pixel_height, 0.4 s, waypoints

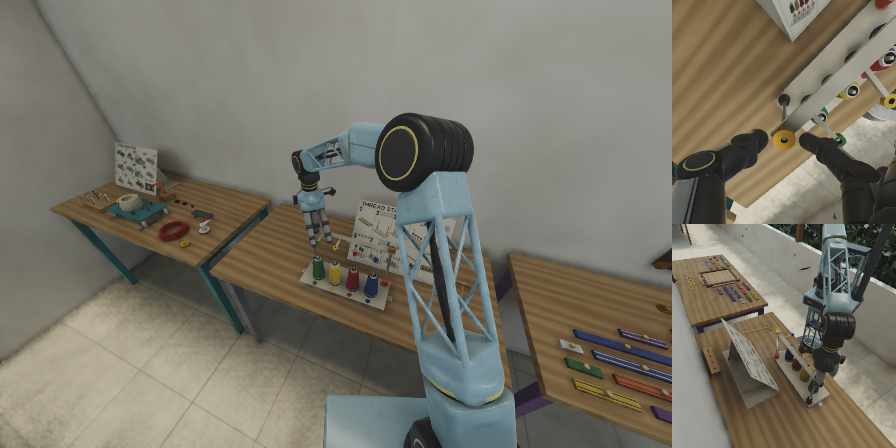R -95 592 713, 0 100 0, 34 0 -94, 37, tips 0 -31 176, 30 125 157, 0 29 178, -30 122 159. Base. Camera 827, 0 64 77, 100 0 0

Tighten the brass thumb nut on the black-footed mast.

R312224234500500500484t500509500i500500500m500491500r500503498 B500500500
